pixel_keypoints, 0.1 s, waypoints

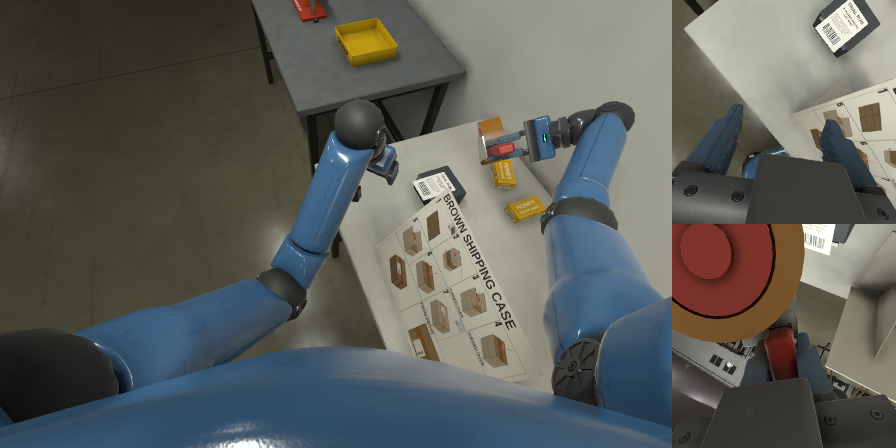R 390 -183 768, -82 14 55, 27 95 15, 26. L 83 -120 687, 21 13 97, 87 43 -25, 80. Base. Head 0 61. Camera 1654, 0 -48 -88

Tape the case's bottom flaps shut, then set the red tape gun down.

R699354511643367503643378496 L530390498557431499517406499 B500500500 E501500
